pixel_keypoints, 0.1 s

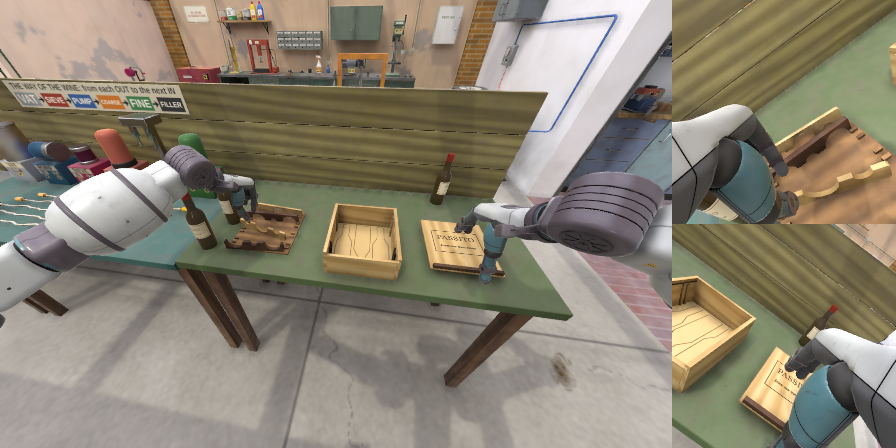R 323 60 527, 0 70 71, 6 -71 70, 119, tips 21 -14 152, 30 130 154, 6 130 155. L -297 -43 768, 2 74 67, -25 65 -72, 11, tips 21 -36 153, 23 -80 154, 9 -54 93. Base. Camera 553, 0 -77 -63

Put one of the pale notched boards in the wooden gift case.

R662481499t500500500i500500500m500500500 L404440525412489519417479528t500500500i500499500m500500500 B500500500
